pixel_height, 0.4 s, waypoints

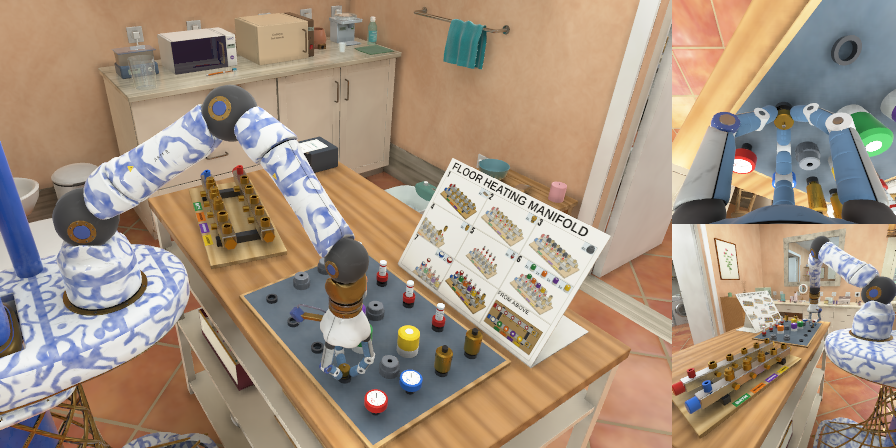R 24 762 723, 0 100 1, 69 -1 72, 18, tips 0 -17 146, 15 9 146, -15 8 146. Base. Camera 801, 1 52 85, 100 -1 0

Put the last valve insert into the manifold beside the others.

R340348079501494500485t500506498i492495496m510495495 B500500500
